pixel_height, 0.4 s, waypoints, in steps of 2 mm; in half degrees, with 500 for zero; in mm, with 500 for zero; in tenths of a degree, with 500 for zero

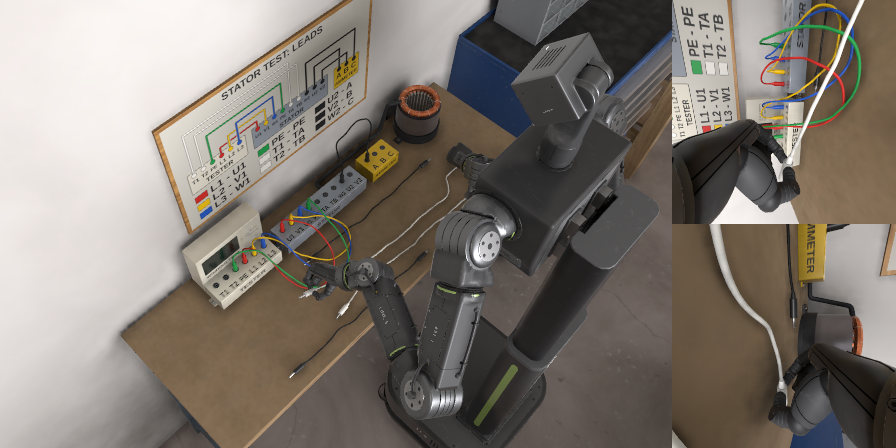R 376 1528 1169, 41 73 55, -81 0 59, 3, tips 15 27 91, 15 49 92, 5 36 62, -9 33 56, -18 33 50. L -56 1424 694, -59 72 -36, 52 0 -85, 3, tips 16 -27 91, 15 -47 92, 6 -38 52, -9 -37 47, -19 -35 43. Base. Camera 2383, 0 85 53, 100 -1 0

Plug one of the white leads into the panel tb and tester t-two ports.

R462155439500500500497t503522484i505479483m500500497r500500497l501500498 L308291480500500500498t499488493i502510494m500500500r500500499l500500500 B500500500
